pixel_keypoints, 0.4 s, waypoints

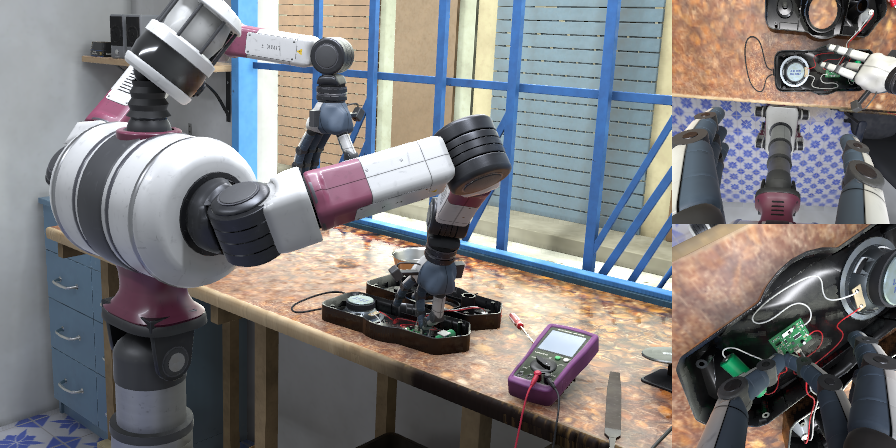R 175 193 1681, -14 88 46, -35 -48 80, 0, tips 0 -7 146, 23 78 145, 0 5 148, -23 88 141. L -12 -97 1684, -2 97 23, 71 18 -68, 126, tips 0 76 145, 23 -74 147, 0 -74 147, -23 -74 147. Camera 1591, 2 -97 -23

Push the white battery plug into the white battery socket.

R599572501589653501585644501t500514493i500500500m500477488r500501499 L494336500
